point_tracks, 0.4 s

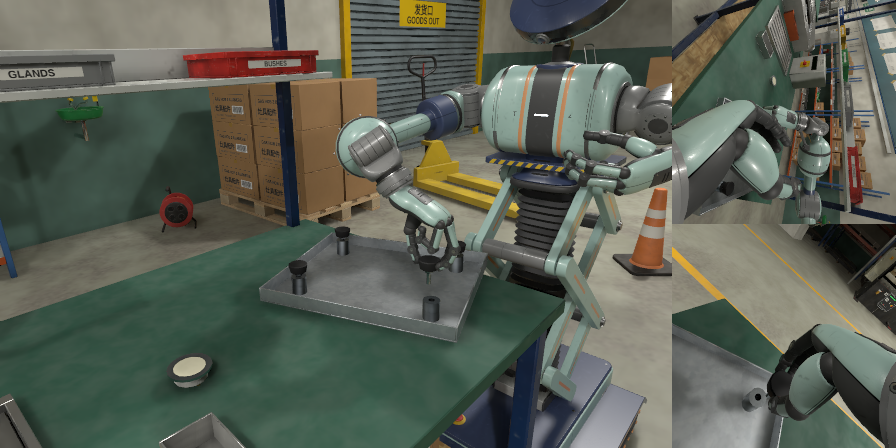R 166 62 816, 4 94 33, 85 14 -51, 30, tips 15 24 124, 24 68 125, 6 69 125, -10 43 56. L 399 -123 746, -69 -45 57, 68 -68 28, 43, tips 15 -18 124, 24 -76 126, 6 -76 126, -10 -40 66. Camera 459, -4 -94 -33
0: (430.3, 193.0, 0.776)
1: (415.4, 255.7, 0.828)
2: (442.0, 260.8, 0.803)
3: (0.015, 0.024, 0.124)
4: (0.024, 0.068, 0.125)
5: (0.006, 0.069, 0.125)
6: (-0.010, 0.043, 0.056)
10: (662.1, 176.0, 0.677)
11: (591.4, 134.9, 0.754)
12: (570.8, 159.4, 0.737)
13: (0.015, -0.018, 0.124)
14: (0.024, -0.076, 0.126)
15: (0.006, -0.076, 0.126)
16: (-0.010, -0.040, 0.066)

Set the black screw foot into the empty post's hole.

0: (432.3, 204.6, 0.786)
1: (421.2, 266.7, 0.834)
2: (439.8, 270.4, 0.816)
3: (0.017, 0.044, 0.119)
4: (0.023, 0.058, 0.123)
5: (0.006, 0.059, 0.122)
10: (662.0, 176.0, 0.677)
11: (591.4, 134.9, 0.754)
12: (570.8, 159.3, 0.736)
13: (0.015, -0.017, 0.124)
15: (0.006, -0.077, 0.126)
